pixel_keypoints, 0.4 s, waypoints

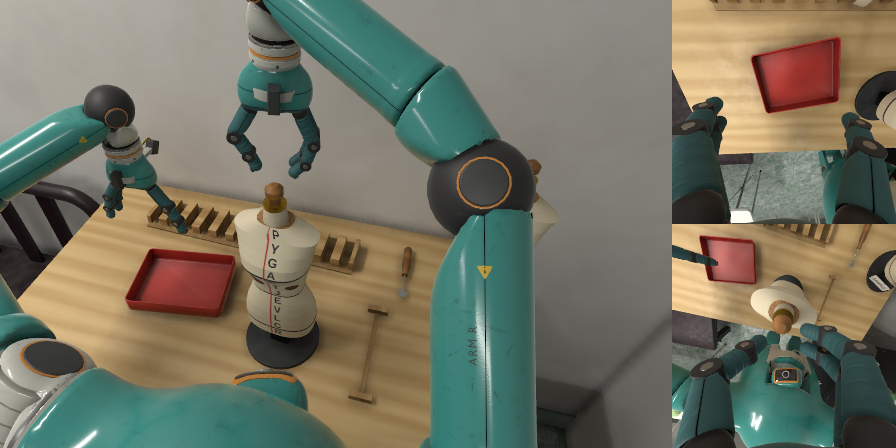R -83 -85 635, -9 71 70, 99 3 10, 36, tips 0 -28 145, 12 26 146, -12 26 146. L -363 -13 880, -4 71 70, 95 25 -19, 126, tips 0 75 145, 12 -74 147, -12 -74 147. Base. Camera 834, 5 -71 -70

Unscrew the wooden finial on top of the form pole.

R429290498412405505456412494t500498501i500504501m500504501 L295414500
